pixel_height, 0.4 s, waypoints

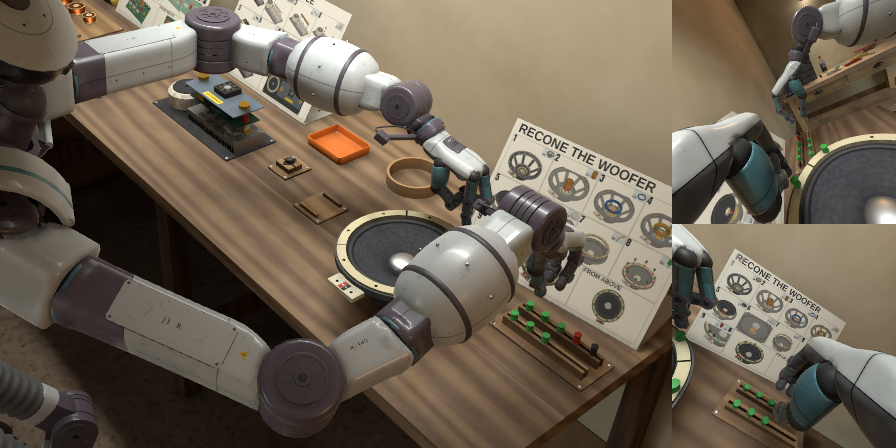R 407 1012 1183, 4 100 5, 77 -6 64, 18, tips 21 39 153, 33 78 155, 9 77 155. L 284 1013 1369, 20 94 -27, -77 32 55, 0, tips 29 -54 100, 26 -59 153, 8 -55 93. Base. Camera 1172, 2 60 80, 100 -3 0

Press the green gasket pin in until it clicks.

R547317085500502499500t500500500i500500500m500501500 L465222146500500499500t501499500i499499500m500500500 B500500500
